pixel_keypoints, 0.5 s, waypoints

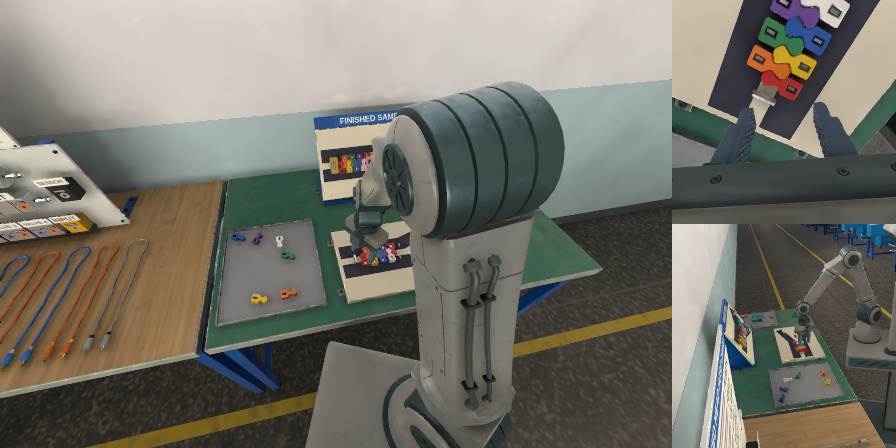R 78 83 707, 0 66 76, 69 55 -48, 53. Base. Head 12 49. Camera 668, 0 -66 -75

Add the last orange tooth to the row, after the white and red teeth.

R482529434471565424497572461 B500500500
